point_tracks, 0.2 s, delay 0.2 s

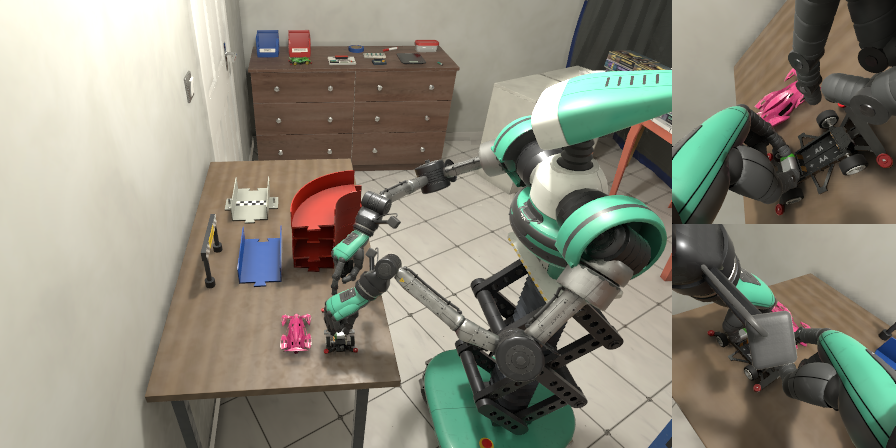R 43 157 1216, 9 95 29, -86 22 -45, 0, tips 33 78 95, 29 109 121, 5 41 64, -10 37 59, -22 37 55. L 8 264 1142, -3 88 47, 99 -3 12, 8, tips 15 -30 124, 16 -62 126, 7 -45 63, -10 -43 56, -22 -41 51. Base. Camera 1763, 2 -80 -59
0: (347.2, 239.7, 1.180)
1: (354.3, 281.3, 1.220)
2: (347.9, 283.4, 1.211)
3: (0.033, 0.078, 0.095)
4: (0.029, 0.109, 0.121)
5: (0.005, 0.041, 0.064)
6: (-0.010, 0.037, 0.059)
7: (-0.022, 0.037, 0.055)
10: (340.2, 290.1, 1.085)
11: (343.9, 328.9, 1.144)
12: (332.7, 329.5, 1.141)
13: (0.015, -0.030, 0.124)
14: (0.016, -0.062, 0.126)
15: (0.007, -0.045, 0.063)
16: (-0.010, -0.043, 0.056)
17: (-0.022, -0.041, 0.051)
base: (0.000, 0.000, 0.000)

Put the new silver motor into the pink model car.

3: (0.032, 0.078, 0.095)
10: (339.7, 294.0, 1.093)
11: (341.9, 332.6, 1.151)
12: (333.9, 333.0, 1.149)
13: (0.020, -0.066, 0.108)
14: (0.022, -0.027, 0.108)
16: (-0.011, -0.043, 0.056)
17: (-0.021, -0.041, 0.051)
